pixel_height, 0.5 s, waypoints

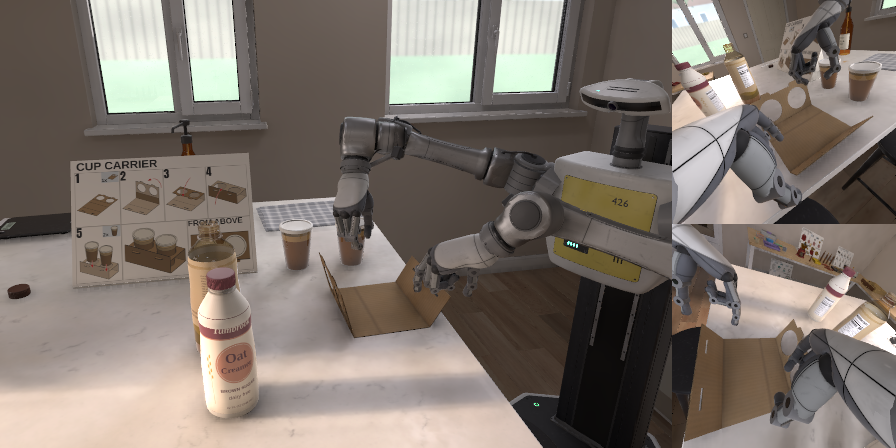R 58 415 992, 20 98 7, -40 14 -90, 21, tips 15 25 122, 17 77 123, 7 47 81, -11 43 71. L 201 451 853, -3 93 38, 100 4 -2, 52, tips 11 -4 134, 16 -98 136, 7 -47 80, -11 -44 71. Base. Camera 540, 0 35 94, 100 1 0

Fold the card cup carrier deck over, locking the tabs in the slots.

R347252125510551508498t500501500i500497501m500500499r500500501 L426308055528525481501t500501500m500499500r500501500 B500500500
